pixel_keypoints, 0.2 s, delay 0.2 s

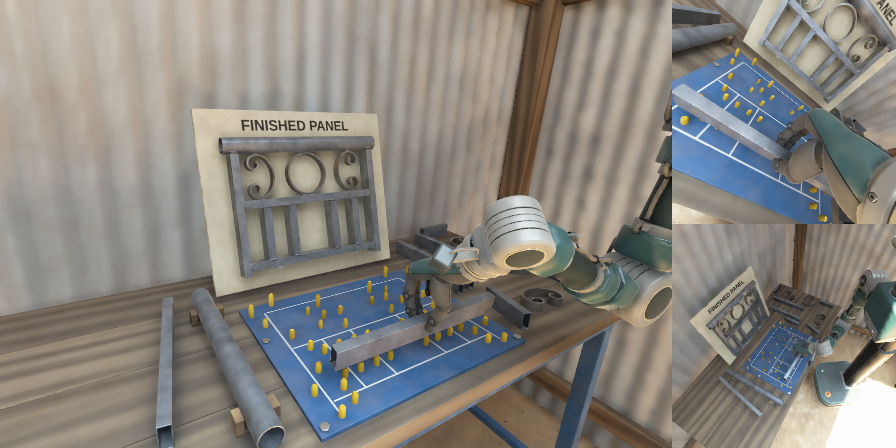R 140 154 595, -8 92 38, -50 -37 78, 12, tips 15 29 124, 23 56 125, 6 56 126, -10 43 56, -22 42 51. Base. Camera 400, 3 -95 -30

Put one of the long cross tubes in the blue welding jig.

R601550483595659477587649463t501527490i498489495m499486493r500500500l501500501 B500500500
